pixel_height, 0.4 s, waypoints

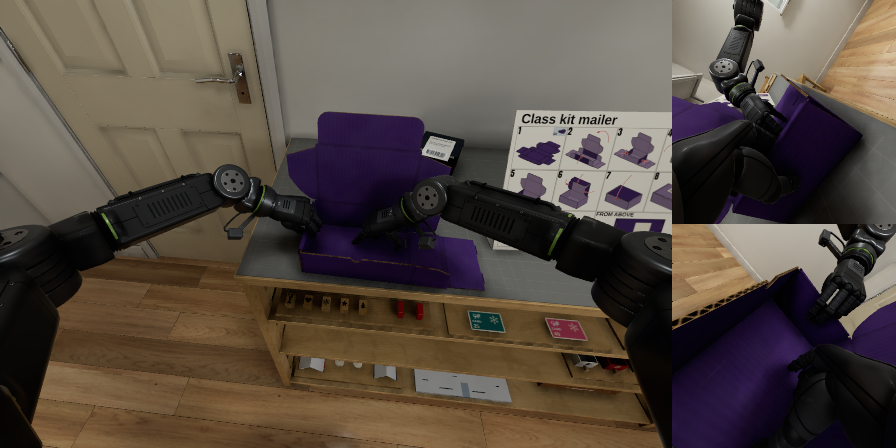R 93 519 437, 4 99 14, -98 2 20, 60, tips 12 -9 102, 13 91 103, 5 36 62, -8 33 56, -18 32 50. L -61 485 445, 28 93 25, -96 25 16, 5, tips 13 -31 104, 20 -48 104, 5 -48 105, -9 -39 51, -19 -35 43. Base. Head 6 46. Camera 529, 0 72 70, 100 0 0

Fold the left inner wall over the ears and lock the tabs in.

R368247000499499502487t504503501i502500500m500500500r500500500l500500500 L301235030498500501495t502479491i498508497m499510495r500502499l500500500 B500500499
